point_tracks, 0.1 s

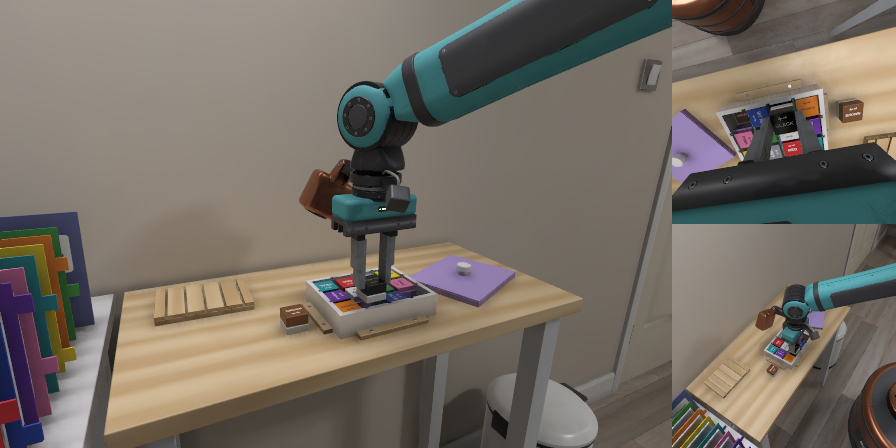R 52 77 553, -1 96 26, -90 11 -42, 32. Camera 294, 1 -96 -27
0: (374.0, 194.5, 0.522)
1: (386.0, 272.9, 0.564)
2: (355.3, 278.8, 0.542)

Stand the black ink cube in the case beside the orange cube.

0: (374.0, 194.6, 0.523)
1: (383.7, 273.3, 0.563)
2: (357.9, 278.2, 0.545)
